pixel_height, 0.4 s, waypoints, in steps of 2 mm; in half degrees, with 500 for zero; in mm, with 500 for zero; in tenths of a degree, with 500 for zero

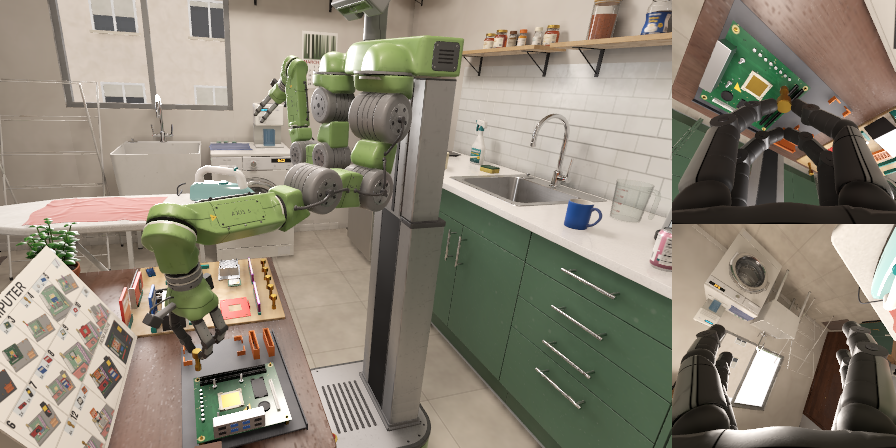R -262 126 1724, -45 62 65, -55 39 -74, 126, tips 18 -74 147, 18 74 147, -18 74 147, -18 -74 147. L -234 487 647, 8 98 16, -86 -1 52, 12, tips 18 14 146, 18 -15 147, -18 -6 144, -18 6 144. Base. Camera 1381, 1 34 94, 100 -4 0

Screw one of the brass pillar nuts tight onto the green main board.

R270108627t500500500i500500500m500500500r500500500 L203382437499470500488t500491496i500514495m500505498r500495498 B500500500
